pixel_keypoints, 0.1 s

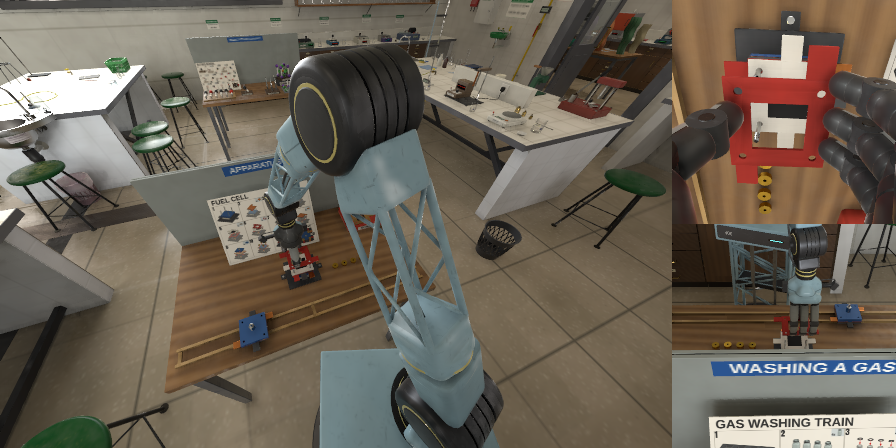R -165 119 877, -1 68 73, -35 -68 64, 63, tips 0 -45 176, 30 42 178, 0 42 178, -30 42 178. Camera 1643, 0 -69 -73

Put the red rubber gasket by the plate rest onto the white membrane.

R453514514460553519456534507t500513498i500495499m500494499r500495499
